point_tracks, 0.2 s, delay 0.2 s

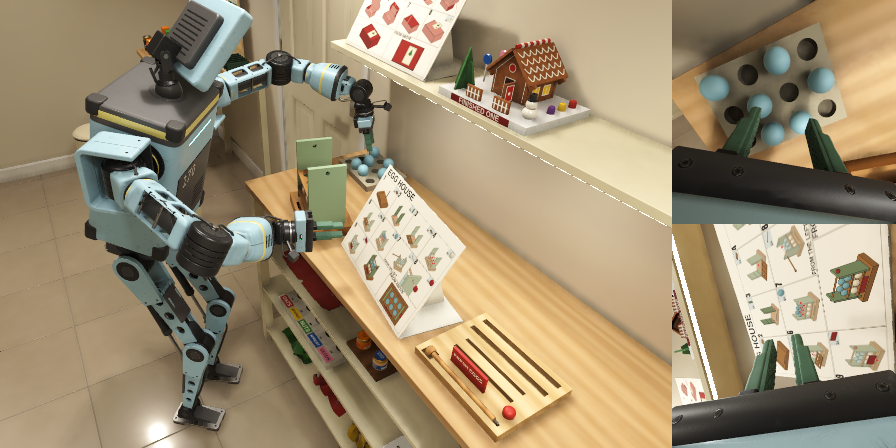R 6 17 1415, 99 -4 16, -6 81 58, 20. L 130 -301 1919, 19 81 55, -16 58 -80, 53. Base. Camera 999, 1 -81 -58
0: (294.1, 231.0, 1.397)
1: (337.7, 223.3, 1.404)
2: (336.9, 234.7, 1.427)
10: (364.3, 113.5, 1.853)
11: (368.4, 147.6, 1.889)
12: (370.4, 138.8, 1.948)
base: (0.000, 0.000, 0.000)

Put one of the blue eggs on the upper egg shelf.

0: (294.2, 231.0, 1.397)
1: (337.8, 223.4, 1.404)
2: (336.9, 234.7, 1.426)
10: (363.8, 125.8, 1.840)
11: (359.1, 159.7, 1.882)
12: (366.8, 151.4, 1.936)
